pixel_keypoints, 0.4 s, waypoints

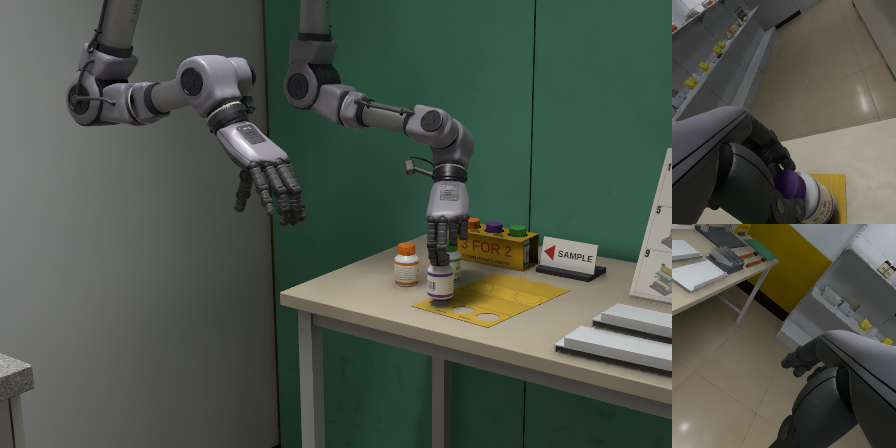R -105 -22 1647, 2 97 26, 78 14 -61, 96, tips 15 -12 123, 26 105 124, 5 106 125, -16 106 122, -40 102 103. L 191 59 1996, 2 96 26, 17 -26 95, 27, tips 15 -23 125, 22 -64 126, 5 -66 126, -11 -40 63, -27 -38 57. Base. Camera 676, -2 -97 -26

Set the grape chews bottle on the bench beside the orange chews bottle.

R428363500t500500500i500500500m500500500r500500500l500500500 L567440520569527516566534524t501487497i500506498m500507498r500499495l500500497
